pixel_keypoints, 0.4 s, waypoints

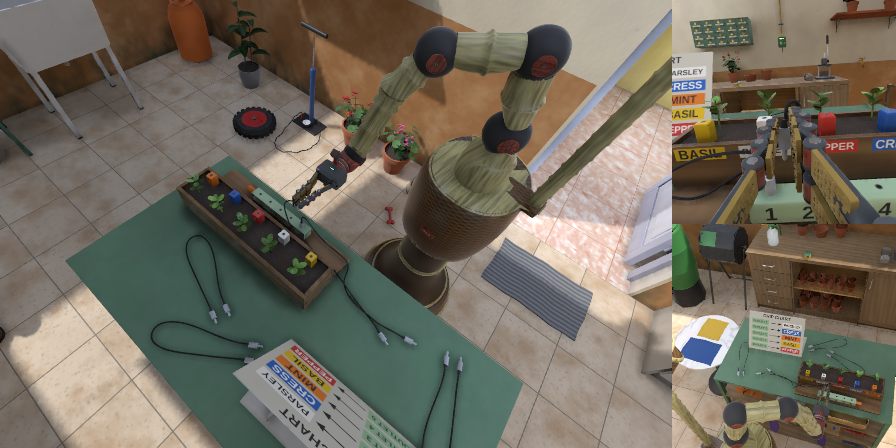R -109 -71 955, -63 61 -47, -77 -56 30, 13. Base. Camera 920, 9 -54 -84

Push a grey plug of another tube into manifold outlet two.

R482440540460475546455469541 B500500500
